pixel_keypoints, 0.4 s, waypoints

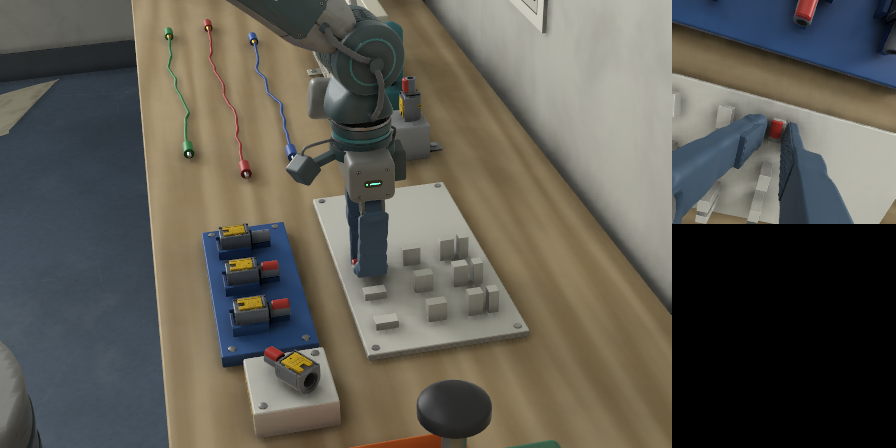R 34 36 1227, 4 86 51, -17 -50 85, 20. Base. Camera 681, -5 -86 -51

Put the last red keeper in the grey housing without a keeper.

R525409499 B500500500
